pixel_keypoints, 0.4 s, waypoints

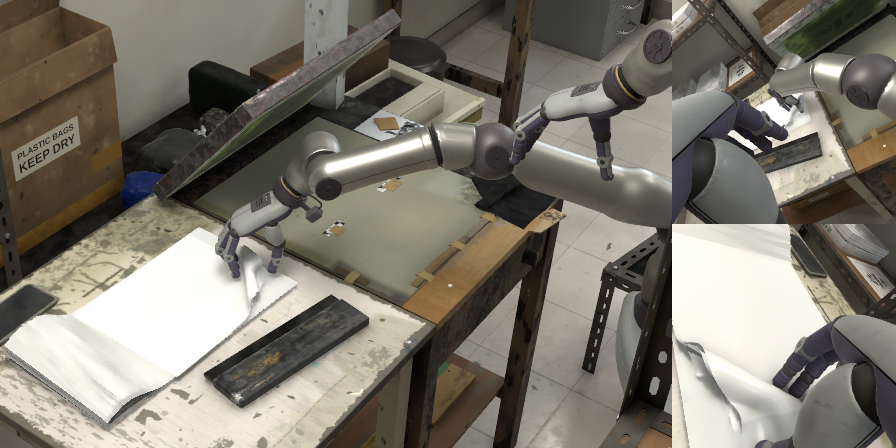R -149 78 2029, -4 82 57, -99 4 -12, 49, tips 16 19 137, 25 84 138, 6 85 138, -15 85 134. L 334 -94 1637, -4 80 60, 89 30 -34, 106, tips 17 12 136, 28 -115 137, 6 -116 138, -18 -116 134. Camera 1321, 4 -80 -60

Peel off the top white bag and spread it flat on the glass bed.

R418489504438568504397571504t500500500i500500500m500500500r500500500 L739296500
